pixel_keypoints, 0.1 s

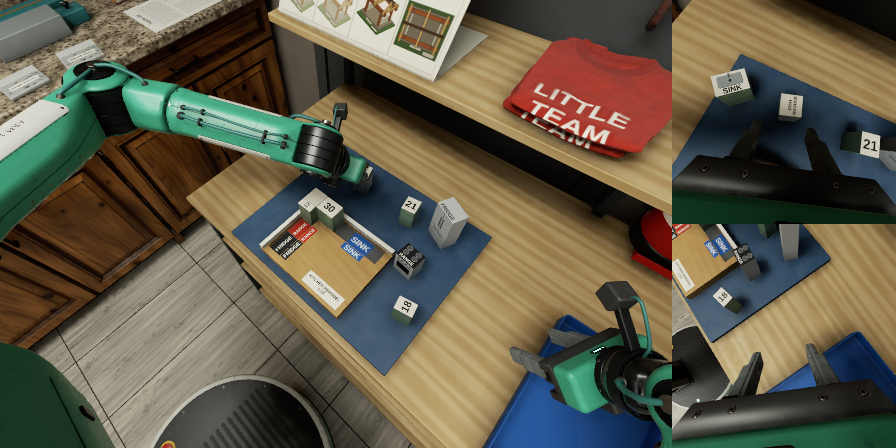R 297 180 478, -12 11 99, 93 -34 15, 58. L 32 -117 742, 29 3 96, 88 37 -28, 58. Base. Camera 691, -5 -53 -85

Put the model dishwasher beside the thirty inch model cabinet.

R779723500 L507405516536425515505411512 B500500500
